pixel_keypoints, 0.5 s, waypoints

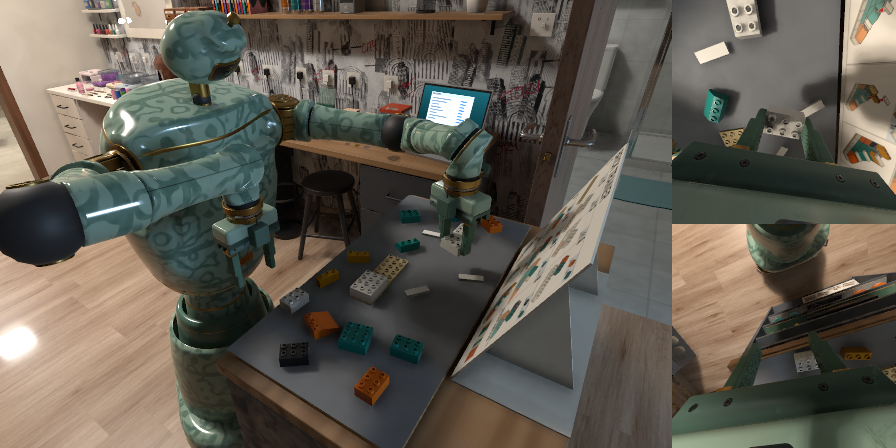R -156 89 779, 4 86 52, 67 -40 62, 66. L 243 38 829, 6 86 51, 53 41 -75, 47. Base. Camera 544, -5 -86 -51

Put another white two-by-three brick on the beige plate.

R409487500 L560465489570551502546537480 B500500500
